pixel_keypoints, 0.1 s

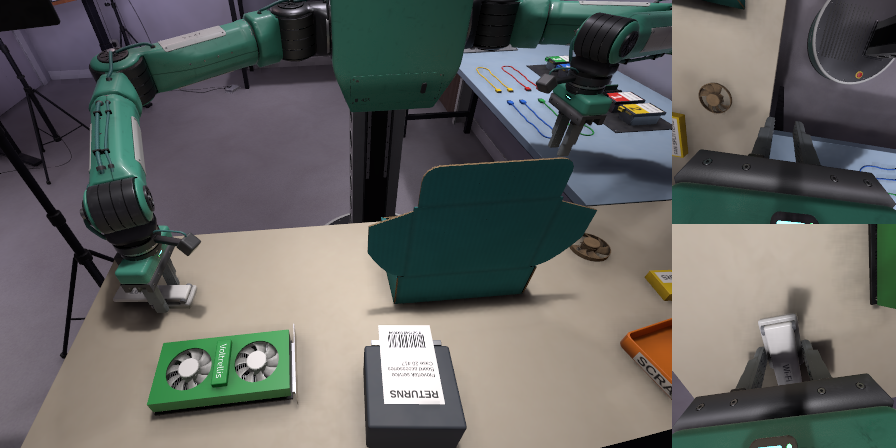R -311 128 679, 3 75 67, -1 67 -75, 48. L 469 -164 775, 3 75 66, -8 -66 75, 26. Base. Camera 556, -3 -74 -67

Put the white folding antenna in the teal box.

R306530492336580490324620495 L745298500 B500500500
